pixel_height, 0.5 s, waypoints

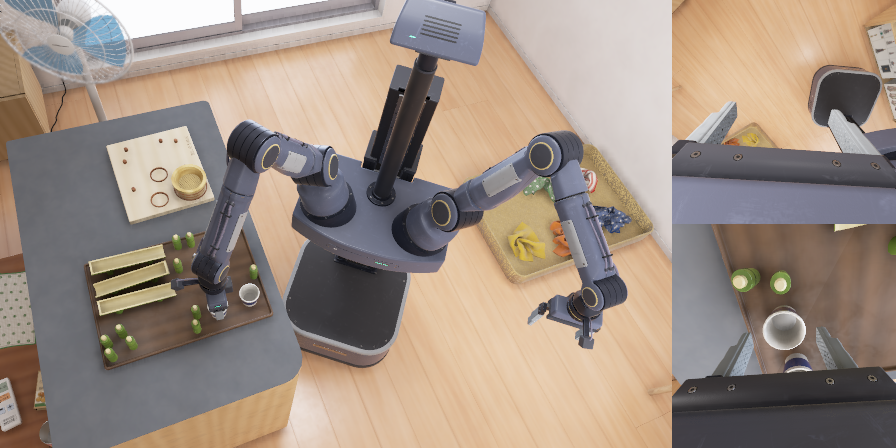R -153 1428 565, 0 100 0, -28 0 96, 75. L 688 1235 460, 0 100 0, -96 0 28, 110. Camera 1509, 10 86 50, 99 -12 0

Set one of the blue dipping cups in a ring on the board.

R216304050500500500500 L554326275500500500500
